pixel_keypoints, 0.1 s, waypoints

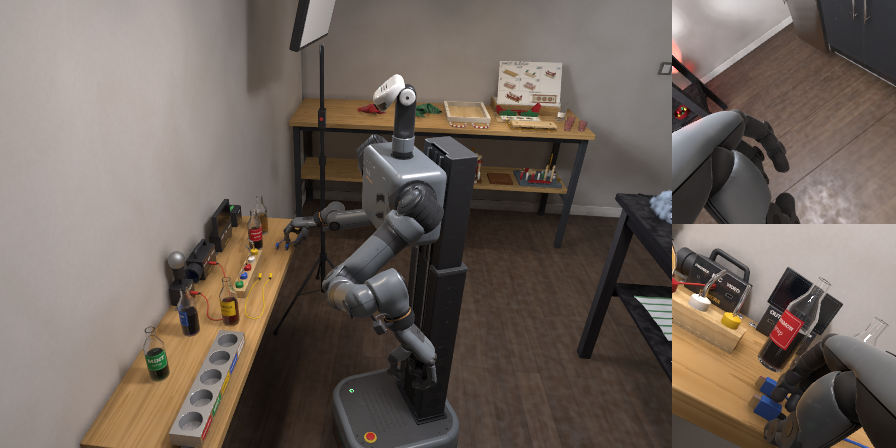R -177 72 2029, -42 81 40, -89 -45 -3, 18, tips 17 30 124, 25 64 125, 6 64 125, -13 40 67. L 156 346 1094, -25 89 38, -95 -31 10, 10, tips 17 -28 108, 26 -65 109, 6 -44 75, -13 -41 67. Base. Camera 1084, 1 -87 -49

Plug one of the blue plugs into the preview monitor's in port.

R467490500461530500451522500t500500500i500499500r500500500 L587668500561729500577737500t500500500i500500500m500500500r500500500 B500500500
